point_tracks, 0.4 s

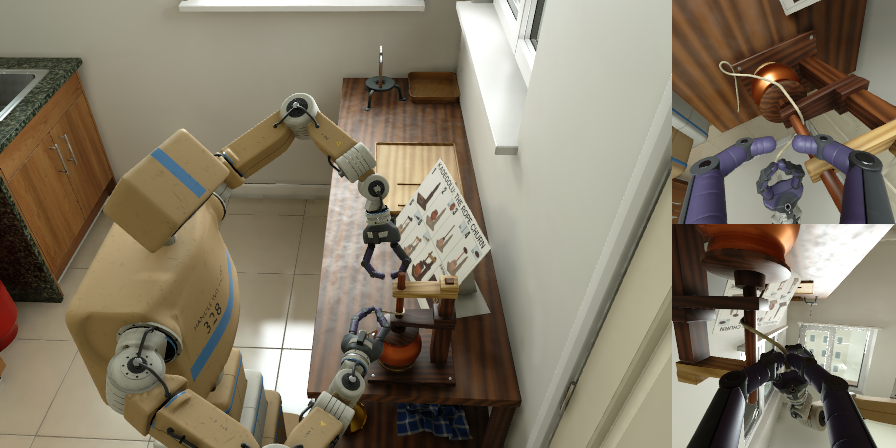R 92 210 1341, 31 -56 77, -95 -18 25, 0, tips 0 -6 147, 0 9 148. L 130 137 1398, 17 96 22, 89 -6 -45, 15, tips 0 16 130, 0 -15 131. Base. Camera 1273, -3 -76 -65
0: (360.0, 348.4, 1.248)
1: (378.1, 312.5, 1.338)
2: (369.9, 310.6, 1.343)
3: (0.000, -0.006, 0.147)
4: (0.000, 0.009, 0.148)
10: (379.8, 231.9, 1.372)
11: (394.0, 278.2, 1.391)
12: (380.8, 278.5, 1.406)
13: (0.000, 0.016, 0.130)
14: (0.000, -0.015, 0.131)
base: (0.000, 0.000, 0.000)

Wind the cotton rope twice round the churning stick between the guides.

0: (332.0, 334.3, 1.241)
1: (353.2, 299.3, 1.330)
2: (345.1, 297.3, 1.335)
3: (0.000, 0.005, 0.142)
4: (0.000, -0.008, 0.140)
10: (358.5, 230.3, 1.386)
11: (372.9, 277.9, 1.370)
12: (362.7, 279.2, 1.394)
